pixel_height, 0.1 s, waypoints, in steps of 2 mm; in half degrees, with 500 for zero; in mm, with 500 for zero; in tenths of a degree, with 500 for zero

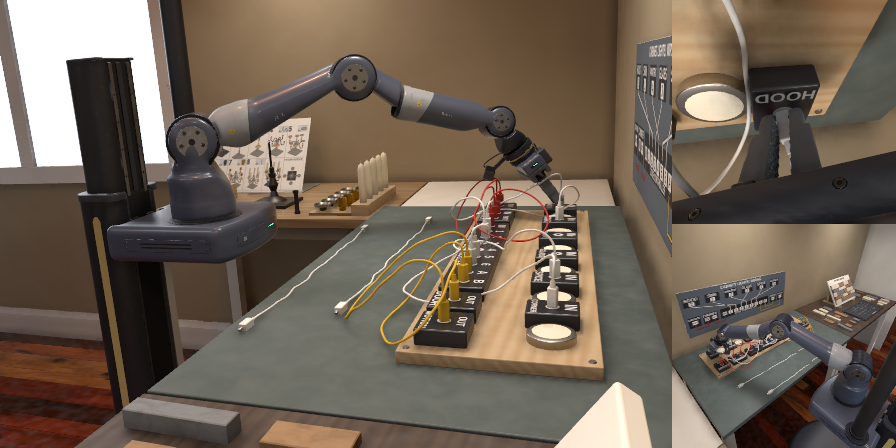R 481 303 1425, 59 81 -2, 2 0 100, 12. Base. Camera 1187, -2 22 97, 100 7 0

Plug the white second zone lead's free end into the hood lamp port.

R554197441501500501510 B500501500
